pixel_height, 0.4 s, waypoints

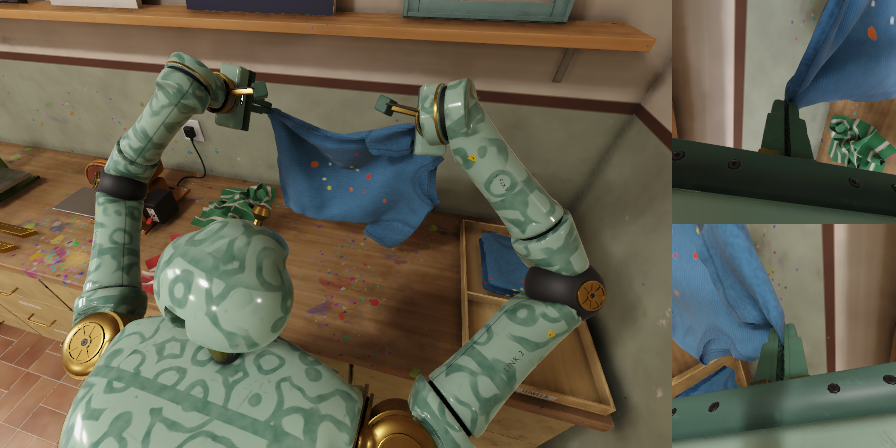R 166 282 582, 8 50 86, 4 -87 50, 4. L -161 280 680, 38 50 78, -22 86 -45, 2. Base. Camera 738, -1 68 73, 100 1 0

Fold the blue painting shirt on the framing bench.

R420122451500500500496 L268104452500500500498 B500500500
